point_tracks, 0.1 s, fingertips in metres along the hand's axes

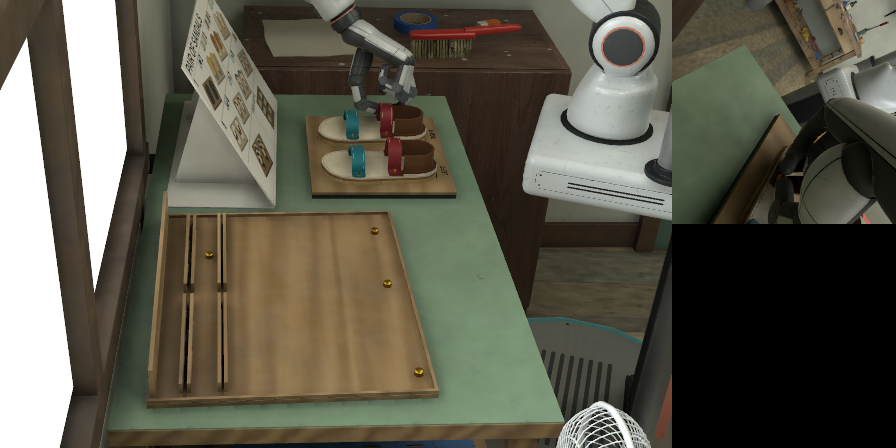R 94 -215 1989, -2 98 20, 99 -1 14, 0, tips 23 52 154, 26 79 156, 10 64 89, -14 61 80, -31 60 72. Base. Camera 923, 4 -84 -54
0: (384.0, 54.1, 1.964)
1: (377.2, 115.2, 1.987)
2: (387.1, 115.3, 1.990)
3 thumb: (0.023, 0.052, 0.154)
4 index: (0.026, 0.079, 0.156)
5 middle: (0.010, 0.064, 0.089)
6 ring: (-0.014, 0.061, 0.080)
7 little: (-0.031, 0.060, 0.072)
base: (0.000, 0.000, 0.000)

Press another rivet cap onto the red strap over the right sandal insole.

0: (384.0, 54.1, 1.964)
1: (377.4, 115.1, 1.987)
2: (387.3, 115.2, 1.990)
3 thumb: (0.026, 0.064, 0.149)
4 index: (0.028, 0.067, 0.150)
5 middle: (0.009, 0.063, 0.090)
6 ring: (-0.014, 0.061, 0.081)
7 little: (-0.030, 0.059, 0.073)
